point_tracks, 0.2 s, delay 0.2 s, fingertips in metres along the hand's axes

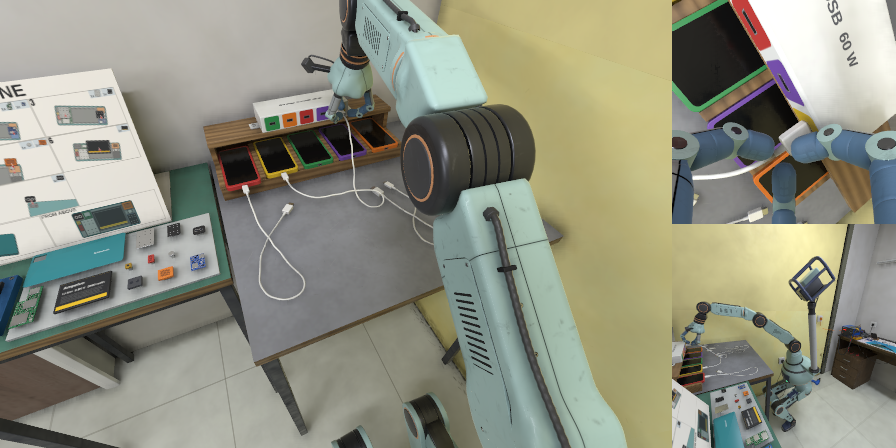R 18 -265 711, -12 37 92, 61 -71 36, 16, tips 0 -17 132, 12 7 132, -14 8 132. Base. Head -22 47. Camera 466, 0 -68 -73
0: (350.8, 71.0, 0.601)
1: (337.9, 117.3, 0.705)
2: (346.7, 108.9, 0.718)
3 thumb: (0.000, -0.017, 0.132)
4 index: (0.012, 0.007, 0.132)
5 middle: (-0.014, 0.008, 0.132)
base: (0.000, 0.000, 0.000)
head: (-0.391, 0.817)

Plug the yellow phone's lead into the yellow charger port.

0: (350.9, 74.1, 0.604)
1: (336.3, 118.2, 0.710)
2: (346.3, 108.8, 0.723)
4 index: (0.017, 0.010, 0.134)
